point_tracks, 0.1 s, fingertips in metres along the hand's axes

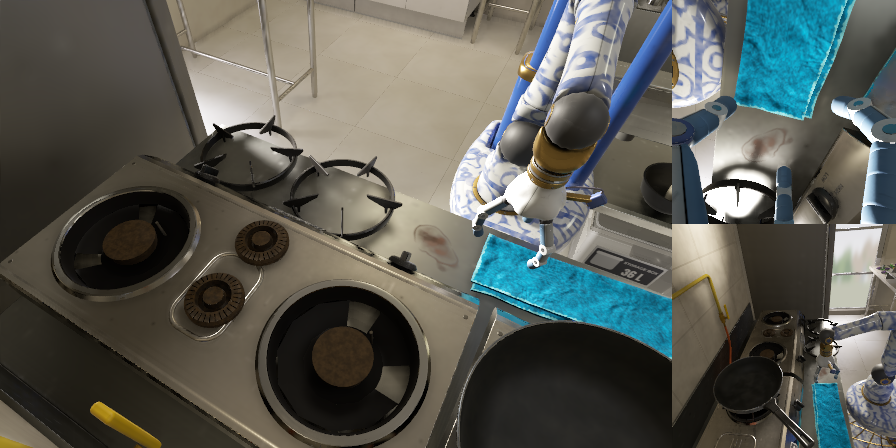R 322 21 745, 0 63 78, -67 58 -47, 103, tips 0 -60 147, 52 30 147, -52 30 147. Base. Camera 717, 0 -63 -78
0: (538.0, 188.5, 0.652)
1: (528.0, 215.2, 0.774)
2: (496.3, 255.6, 0.717)
3 thumb: (0.000, -0.060, 0.147)
4 index: (0.052, 0.030, 0.147)
5 middle: (-0.052, 0.030, 0.147)
base: (0.000, 0.000, 0.000)

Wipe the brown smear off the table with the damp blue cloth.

0: (536.7, 194.0, 0.663)
1: (526.1, 219.8, 0.785)
2: (497.7, 260.1, 0.726)
3 thumb: (0.000, -0.057, 0.147)
4 index: (0.050, 0.028, 0.147)
5 middle: (-0.050, 0.029, 0.147)
